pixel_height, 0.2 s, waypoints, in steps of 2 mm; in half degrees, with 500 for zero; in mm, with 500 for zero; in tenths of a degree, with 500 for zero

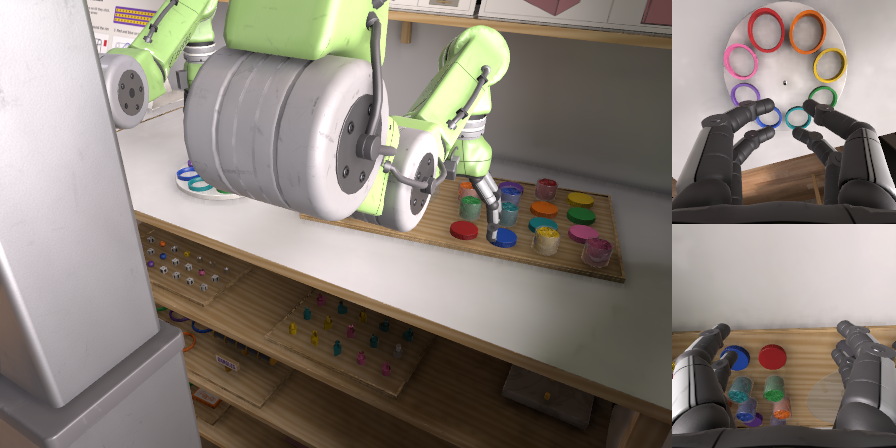R 187 420 711, 0 100 0, -93 0 36, 119, tips 18 -68 147, 18 67 147, -18 67 147, -18 -67 147. L -248 379 964, 0 100 0, 61 0 -79, 30, tips 18 28 145, 18 -18 144, -18 -18 144, -18 18 144. Base. Camera 1277, 0 52 86, 100 -1 0

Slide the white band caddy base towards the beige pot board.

R449219429t500500500i500500500m500500500r500500500 L212139444500506500497t500497500i500497501m500497501r500503501 B500500500
